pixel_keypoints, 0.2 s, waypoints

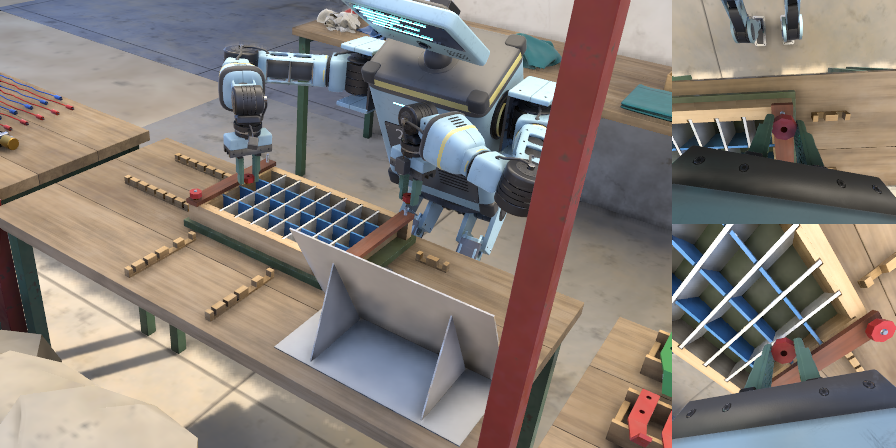R -223 -118 1854, -5 86 51, -89 19 -42, 29. L 178 -66 1789, -5 86 51, 62 43 -65, 29. Base. Camera 960, 5 -86 -51

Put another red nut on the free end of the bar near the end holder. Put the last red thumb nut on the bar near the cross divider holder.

R417353517420416515414419519 L577393501573462506568457496 B500500500
